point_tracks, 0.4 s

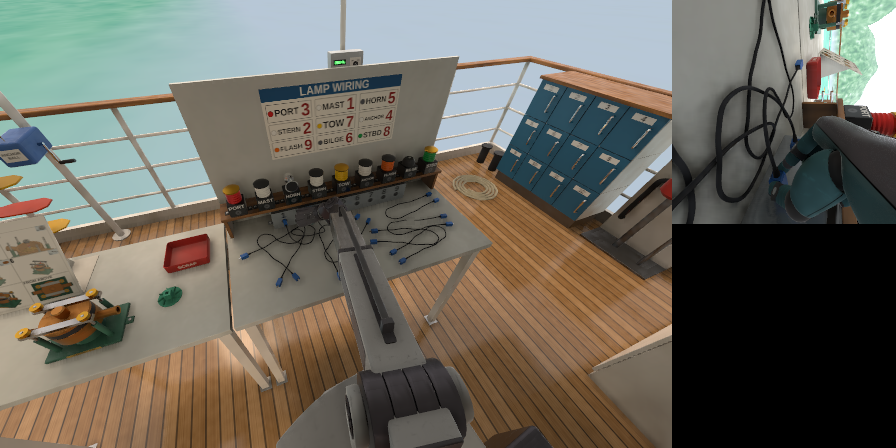R -152 -10 1132, -27 4 96, -93 27 -27, 0, tips 15 36 122, 16 60 122, 7 33 70, -7 28 64, -17 31 56. Base. Camera 836, 0 -71 -71
0: (305.6, 219.4, 1.017)
1: (303.6, 220.3, 1.135)
2: (299.4, 221.5, 1.130)
3: (0.015, 0.036, 0.122)
4: (0.016, 0.060, 0.122)
5: (0.007, 0.033, 0.070)
6: (-0.007, 0.028, 0.064)
7: (-0.017, 0.031, 0.056)
base: (0.000, 0.000, 0.000)

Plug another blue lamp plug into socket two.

0: (305.3, 218.7, 1.020)
1: (303.4, 219.6, 1.138)
2: (299.1, 220.7, 1.133)
3: (0.023, 0.075, 0.098)
4: (0.024, 0.023, 0.103)
6: (-0.008, 0.028, 0.062)
7: (-0.017, 0.031, 0.058)
